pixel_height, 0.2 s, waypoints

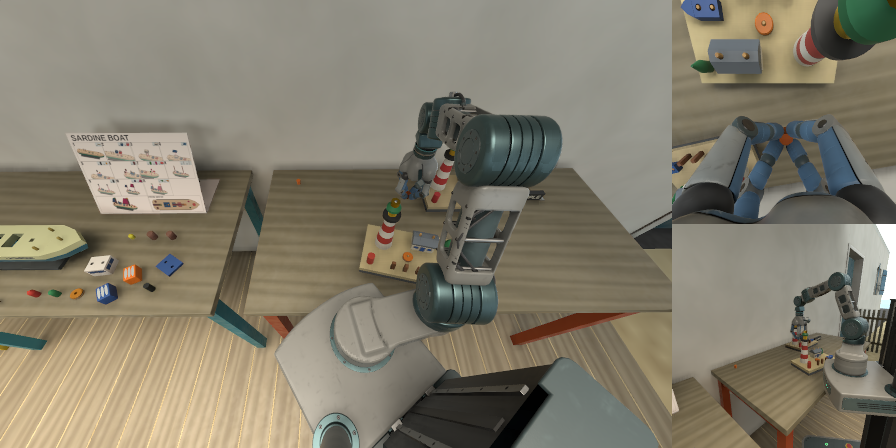R 242 580 544, 0 100 1, -52 -1 85, 13, tips 0 -14 156, 18 0 157, 0 18 157, -14 0 157. Base. Head -35 54. Camera 755, 0 81 58, 100 0 0

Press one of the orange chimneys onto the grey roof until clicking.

R418205179499500500487t500506498i488500494m500489495r512500494 B500500500
